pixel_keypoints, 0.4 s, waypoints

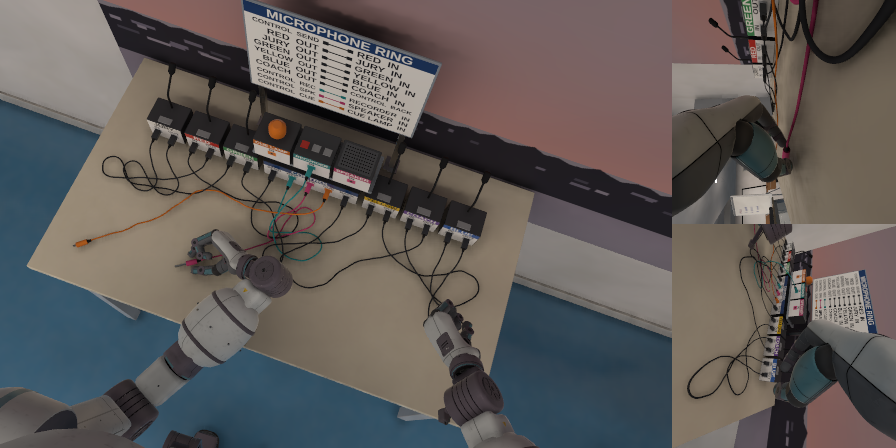R 273 211 1289, 49 -19 85, -65 -73 21, 11, tips 21 35 153, 23 80 155, 9 54 92. L -361 96 1495, -84 36 42, 29 93 -21, 10, tips 18 -37 153, 23 -81 154, 9 -54 93. Base. Camera 1477, 7 -34 -94

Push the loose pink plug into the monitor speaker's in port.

R603668500625646500617633499t499500500i500500500m500500500 L394531501361560502359550501t503494500i501507500m500500500 B500500500
